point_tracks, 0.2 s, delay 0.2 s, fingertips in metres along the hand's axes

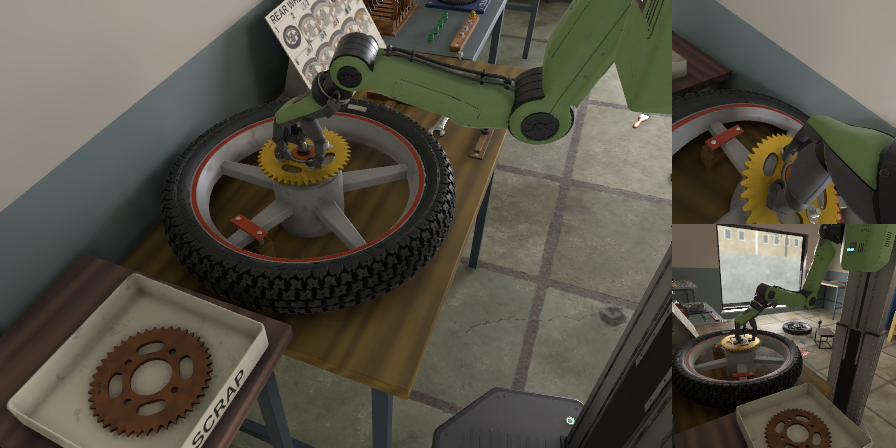R -64 -121 988, 4 73 68, -90 -27 34, 31, tips 15 12 125, 15 73 125, 6 43 74, -10 40 66. Base. Camera 777, -6 -71 -70
0: (293.0, 96.7, 0.906)
1: (311.8, 159.2, 0.979)
2: (286.9, 152.8, 0.996)
3 thumb: (0.015, 0.012, 0.125)
4 index: (0.015, 0.073, 0.125)
5 middle: (0.006, 0.043, 0.074)
6 ring: (-0.010, 0.040, 0.066)
base: (0.000, 0.000, 0.000)

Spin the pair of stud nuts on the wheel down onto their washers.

0: (281.3, 95.8, 0.914)
1: (301.1, 157.6, 0.987)
2: (276.5, 151.4, 1.004)
3 thumb: (0.017, 0.018, 0.125)
4 index: (0.016, 0.083, 0.126)
base: (0.000, 0.000, 0.002)
